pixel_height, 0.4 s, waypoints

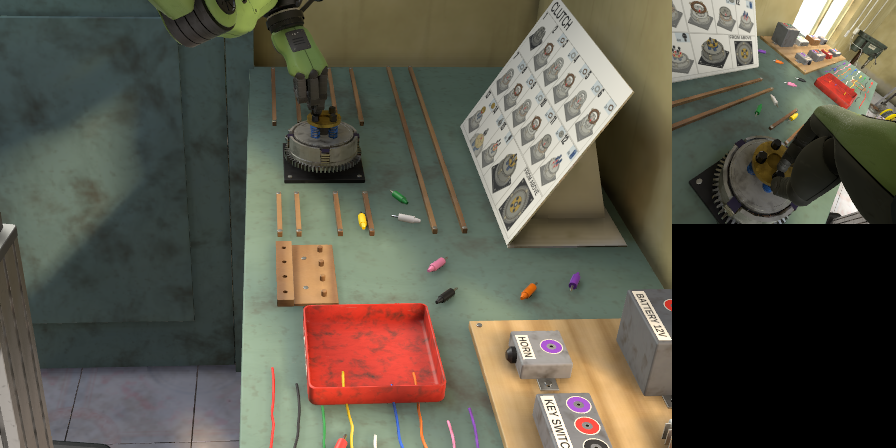R -16 707 1529, 10 99 4, 41 0 -91, 0, tips 15 35 124, 16 58 125, 6 44 74, -10 40 65. Base. Camera 814, 2 53 85, 100 -3 0

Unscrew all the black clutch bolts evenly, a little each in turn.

R314106106495433511499t502519493i503482492m500500494r500500495 B500500500
